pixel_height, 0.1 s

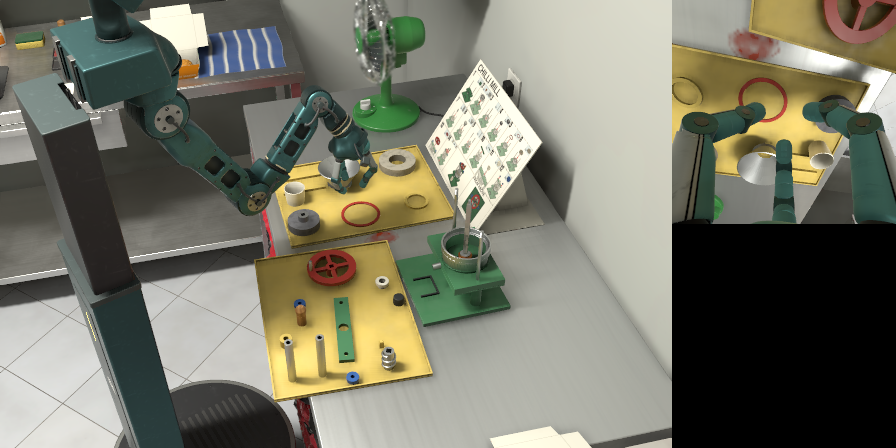R -14 1200 1587, 0 100 0, -99 0 10, 44, tips 0 -30 152, 26 15 153, -26 15 153. Base. Camera 1356, -3 64 77, 100 4 0

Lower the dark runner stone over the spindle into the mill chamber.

R331187131500496501501t500500500i500500500m500500500 B500500500
